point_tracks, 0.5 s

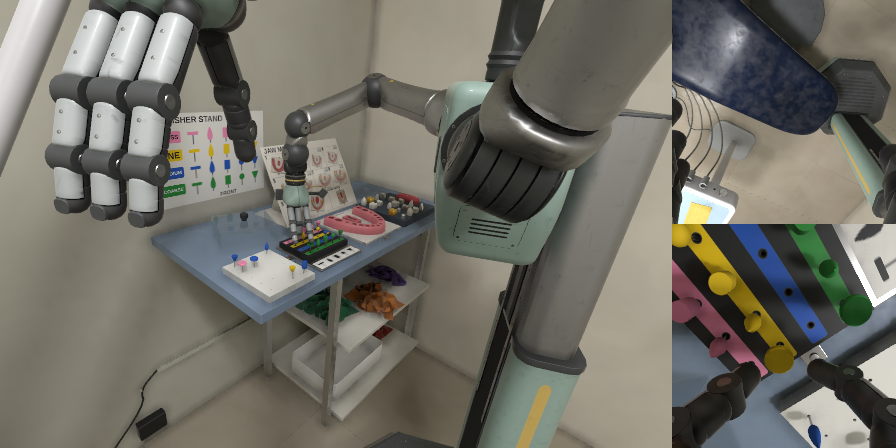R -124 20 1077, -4 94 33, 33 32 -88, 31, tips 0 -25 145, 23 99 133, 0 23 147, -23 98 133. L -101 -44 251, -7 92 39, 25 -36 90, 126, tips 0 76 145, 23 -74 147, 0 -74 147, -23 -74 147. Base. Camera 520, 7 -92 -39
0: (294.4, 191.3, 1.037)
1: (292.3, 226.9, 1.099)
2: (296.2, 232.6, 1.054)
3: (0.000, -0.025, 0.145)
4: (0.023, 0.099, 0.133)
5: (0.000, 0.023, 0.147)
6: (-0.023, 0.098, 0.133)
10: (174.5, -45.0, 0.204)
11: (243.0, 143.9, 0.316)
12: (107.6, 188.3, 0.185)
13: (0.000, 0.076, 0.145)
14: (0.023, -0.074, 0.147)
15: (0.000, -0.074, 0.147)
16: (-0.023, -0.074, 0.147)
base: (0.000, 0.000, 0.000)

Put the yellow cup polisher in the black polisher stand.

0: (294.1, 196.4, 0.950)
1: (293.6, 235.1, 1.011)
2: (293.0, 241.6, 0.962)
3: (0.000, -0.026, 0.145)
4: (0.023, 0.103, 0.129)
5: (0.000, 0.024, 0.147)
6: (-0.023, 0.104, 0.128)
10: (174.7, -45.1, 0.204)
11: (243.0, 144.2, 0.316)
12: (107.2, 188.9, 0.184)
